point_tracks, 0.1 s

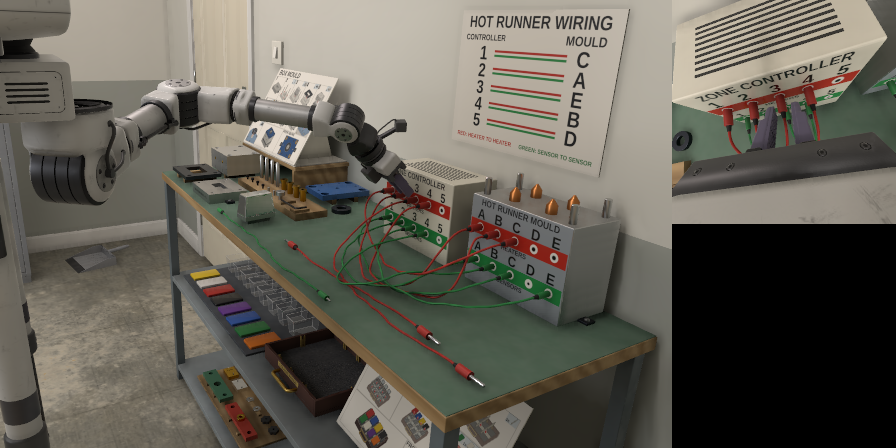R 156 -80 1335, 60 58 55, 46 31 -83, 21. Base. Camera 505, 3 -95 -32
0: (373.8, 154.3, 1.269)
1: (398.0, 185.7, 1.352)
2: (408.1, 190.5, 1.318)
base: (0.000, 0.000, 0.000)

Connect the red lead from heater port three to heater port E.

0: (365.6, 147.8, 1.247)
1: (394.3, 181.3, 1.322)
2: (402.2, 186.3, 1.285)
